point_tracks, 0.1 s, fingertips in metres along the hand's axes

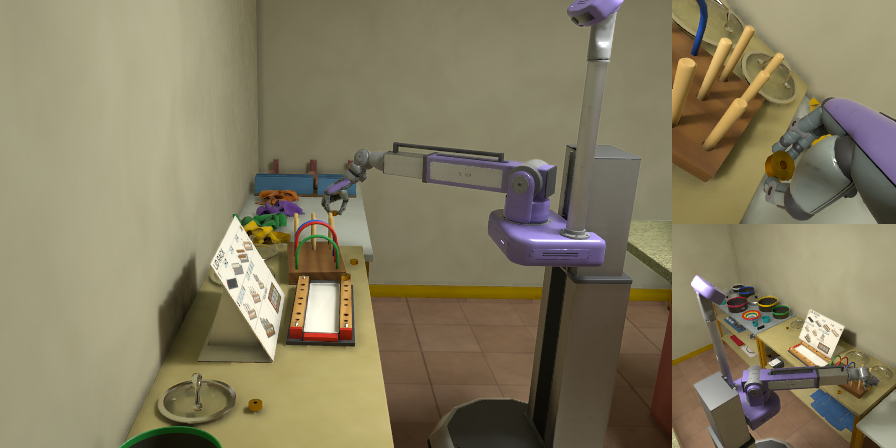R -5 -46 2432, -2 95 30, -100 0 -7, 24, tips 15 28 121, 24 67 122, 6 68 123, -8 28 68, -17 30 58. Base. Camera 1659, 2 -96 -29
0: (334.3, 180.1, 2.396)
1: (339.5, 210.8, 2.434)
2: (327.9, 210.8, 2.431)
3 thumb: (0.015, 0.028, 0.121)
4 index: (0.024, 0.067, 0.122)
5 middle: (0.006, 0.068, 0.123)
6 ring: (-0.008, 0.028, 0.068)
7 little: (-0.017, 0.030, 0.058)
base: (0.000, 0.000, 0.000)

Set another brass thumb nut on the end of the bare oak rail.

0: (334.7, 163.3, 2.375)
1: (337.7, 194.3, 2.416)
2: (330.4, 195.0, 2.405)
3 thumb: (0.016, 0.037, 0.119)
4 index: (0.023, 0.062, 0.121)
5 middle: (0.006, 0.062, 0.121)
6 ring: (-0.008, 0.028, 0.064)
7 little: (-0.016, 0.031, 0.058)
